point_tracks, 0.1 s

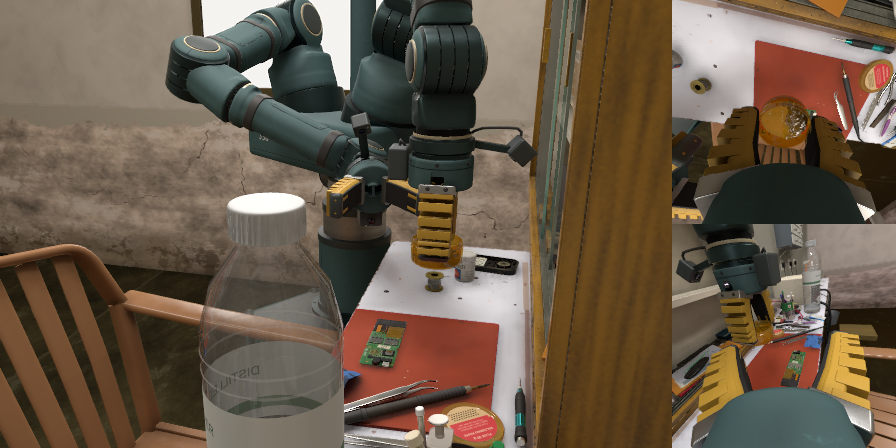R 55 -24 785, 8 35 -93, -100 2 -7, 76. L 115 18 699, 1 95 31, -25 30 -92, 50. Camera 365, -1 -95 -31
0: (366.6, 177.5, 0.897)
1: (415.5, 203.2, 0.789)
2: (340.9, 204.6, 0.782)
10: (441.4, 132.8, 0.662)
11: (433.3, 248.9, 0.666)
12: (439.6, 229.0, 0.731)

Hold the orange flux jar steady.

0: (376.4, 193.9, 0.866)
1: (428.6, 219.9, 0.756)
2: (351.4, 222.0, 0.749)
10: (428.3, 121.4, 0.649)
11: (416.0, 237.8, 0.660)
12: (431.4, 222.0, 0.712)
